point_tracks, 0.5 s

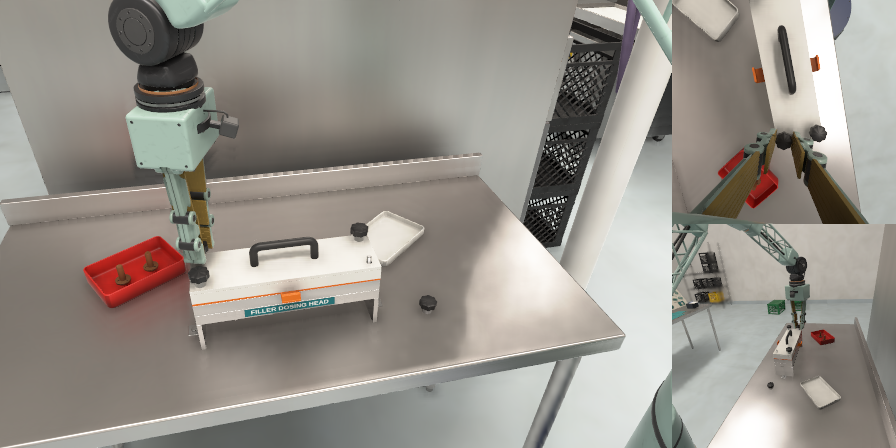R -224 30 811, -1 82 57, -11 57 -82, 30. Base. Camera 1505, 1 -82 -57
0: (185.0, 176.7, 0.743)
1: (201.9, 232.5, 0.832)
2: (191.5, 250.8, 0.791)
base: (0.000, 0.000, 0.000)

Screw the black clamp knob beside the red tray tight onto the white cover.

0: (184.3, 176.0, 0.743)
1: (188.5, 231.3, 0.833)
2: (204.5, 250.8, 0.790)
